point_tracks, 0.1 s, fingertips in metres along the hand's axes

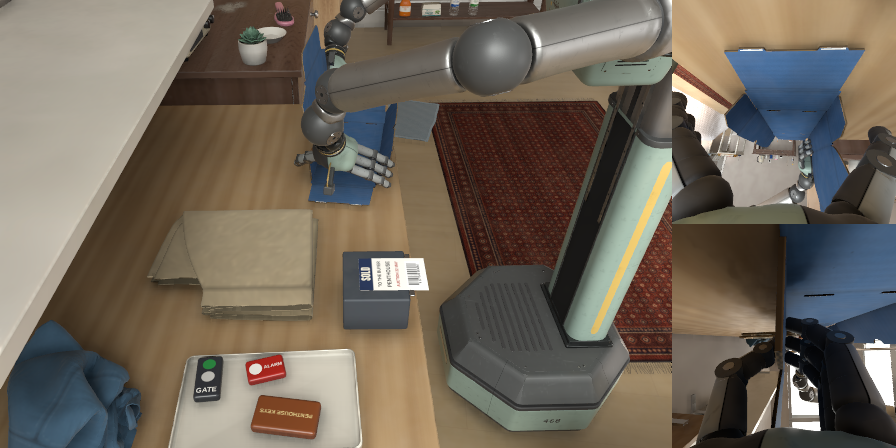R -21 -314 1431, -11 95 -30, 99 9 -8, 0, tips 0 -8 142, 23 9 145, 0 7 145, -23 5 144. L 17 -119 1179, 18 26 95, -96 -15 22, 126, tips 0 101 126, 23 -101 129, 0 -101 130, -23 -101 129. Base. Camera 721, -1 -77 -64
0: (331.9, 67.0, 1.467)
1: (323.3, 105.3, 1.432)
2: (330.7, 105.8, 1.430)
3 thumb: (0.000, -0.008, 0.142)
4 index: (0.023, 0.009, 0.145)
5 middle: (0.000, 0.007, 0.145)
6 ring: (-0.023, 0.005, 0.144)
10: (332.9, 147.9, 1.065)
11: (311.0, 164.9, 1.195)
12: (375.2, 173.2, 1.163)
13 thumb: (0.000, 0.101, 0.126)
14 index: (0.023, -0.101, 0.129)
15 middle: (0.000, -0.101, 0.130)
16 ring: (-0.023, -0.101, 0.129)
base: (0.000, 0.000, 0.000)

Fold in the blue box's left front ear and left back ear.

0: (332.5, 68.1, 1.470)
1: (323.8, 106.7, 1.437)
2: (331.1, 107.2, 1.435)
3 thumb: (0.000, 0.009, 0.132)
4 index: (0.023, -0.004, 0.139)
5 middle: (0.000, 0.000, 0.141)
6 ring: (-0.023, -0.001, 0.141)
10: (334.2, 147.8, 1.089)
11: (312.7, 164.9, 1.219)
12: (375.8, 172.3, 1.187)
13 thumb: (0.000, 0.102, 0.125)
14 index: (0.023, -0.102, 0.128)
15 middle: (0.000, -0.102, 0.128)
16 ring: (-0.023, -0.102, 0.128)
